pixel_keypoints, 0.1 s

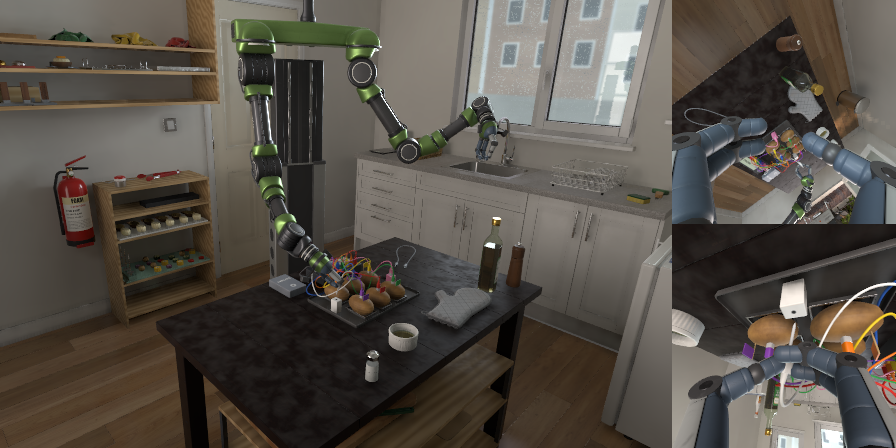R 13 206 1519, 57 69 45, -49 -16 86, 0, tips 0 -7 130, 12 0 128, -12 13 131. L 592 -255 1769, -9 100 -3, 11 -2 -99, 34, tips 0 27 129, 12 -25 131, -12 -25 131. Base. Camera 1549, 2 -95 -32

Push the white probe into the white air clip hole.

R483556500505591500502589500t500505498i500498498m500483488 L650358500652401497644404503t500500500i500500500m500500500 B500500500
